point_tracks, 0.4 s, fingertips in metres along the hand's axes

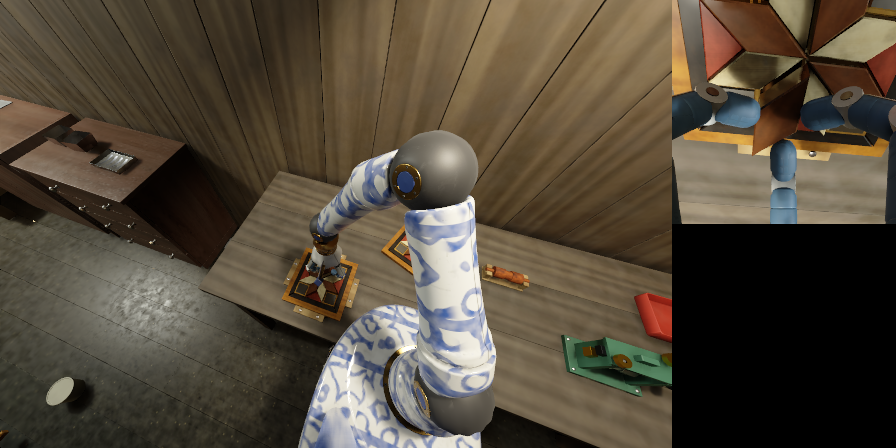R -27 145 777, 0 55 84, -74 -56 37, 28, tips 0 -25 132, 18 10 132, -18 10 133. Base. Camera 1582, 0 -56 -83
0: (325.6, 250.4, 0.677)
1: (332.2, 271.4, 0.768)
2: (321.7, 262.3, 0.786)
3 thumb: (0.000, -0.025, 0.132)
4 index: (0.018, 0.010, 0.132)
5 middle: (-0.018, 0.010, 0.133)
base: (0.000, 0.000, 0.000)

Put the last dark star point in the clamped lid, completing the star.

0: (326.0, 249.4, 0.676)
1: (332.3, 270.2, 0.768)
2: (322.2, 261.8, 0.785)
3 thumb: (0.000, -0.024, 0.132)
4 index: (0.017, 0.009, 0.132)
5 middle: (-0.017, 0.008, 0.132)
